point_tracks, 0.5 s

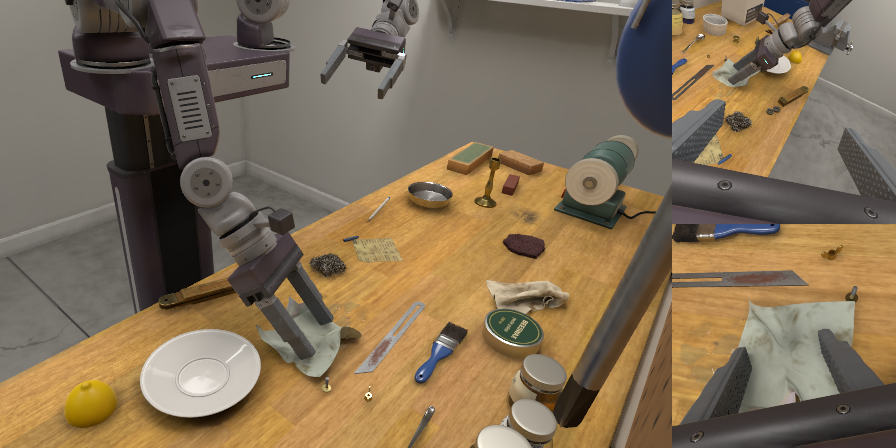R -32 157 692, 53 82 23, -32 44 -84, 66. L 34 -277 935, -42 76 -50, -91 -32 28, 110. Camera 1395, 6 -87 -49
0: (266.5, 265.1, 0.664)
1: (323.2, 313.0, 0.728)
2: (301.7, 350.7, 0.656)
10: (375.5, 47.2, 0.995)
11: (322.7, 74.3, 0.953)
12: (383.4, 90.0, 0.917)

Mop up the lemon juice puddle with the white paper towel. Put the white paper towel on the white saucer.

0: (276.5, 262.1, 0.674)
1: (331.6, 309.5, 0.738)
2: (311.4, 346.4, 0.665)
10: (375.5, 47.2, 0.995)
11: (322.7, 74.4, 0.953)
12: (383.5, 90.0, 0.917)
